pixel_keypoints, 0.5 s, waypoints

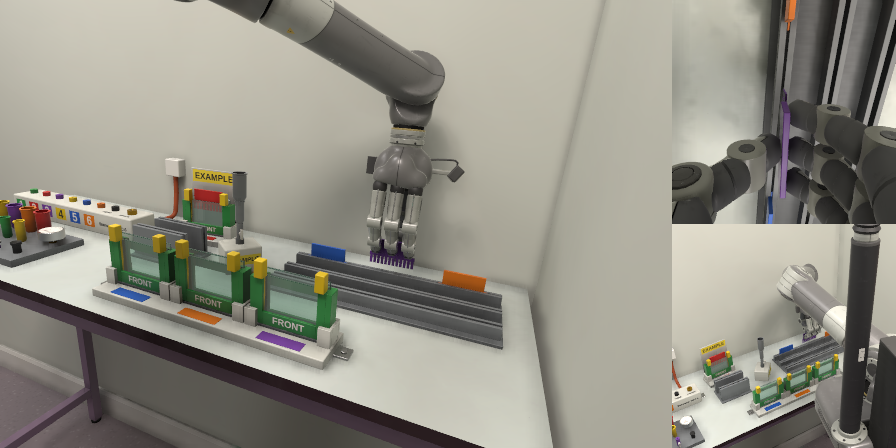R 106 34 718, -9 97 23, -31 19 -93, 0, tips 0 -13 176, 30 10 178, 0 11 178, -30 10 178. Camera 328, 7 -95 -30

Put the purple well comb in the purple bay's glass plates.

R542401411535507411539510418t500511495i500493497m500496498r500494498
